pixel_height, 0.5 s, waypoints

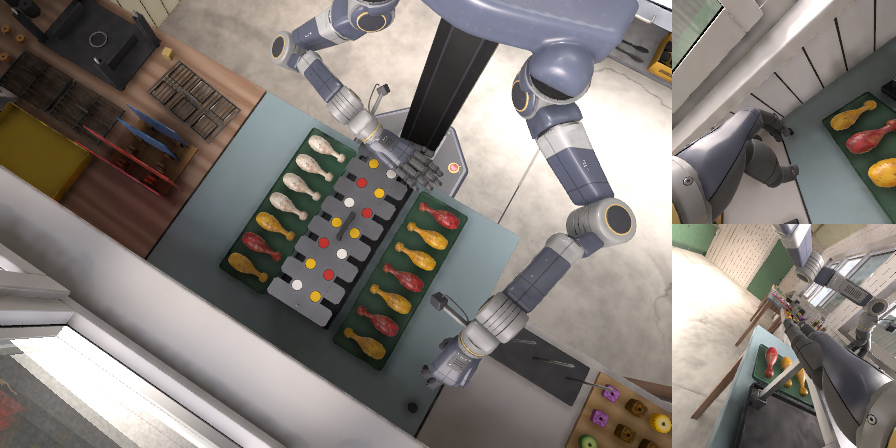R 179 1029 371, 35 89 -29, 72 -45 -53, 30, tips 55 104 74, 27 143 97, 4 153 102, -18 145 98, -40 122 85. L 215 963 -90, 0 100 0, 53 0 85, 45, tips 14 -17 124, 24 -77 125, 6 -77 126, -10 -40 66, -21 -40 59. Base. Camera 1135, 0 98 22, 100 0 0

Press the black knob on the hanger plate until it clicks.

R405169105500500500499t500500500m500500500r500500500l500500500 L434358170500500500499t500501500m500500500r500500500l500500500 B500500500
